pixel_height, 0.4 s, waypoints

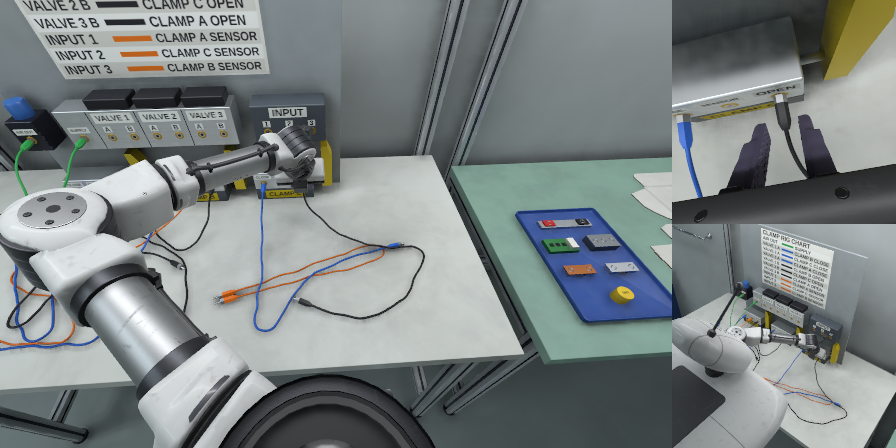R -87 521 605, -4 86 51, 100 0 8, 29. Base. Head -4 48. Camera 603, 0 74 67, 100 0 0

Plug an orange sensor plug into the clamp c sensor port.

R286201105499441499500
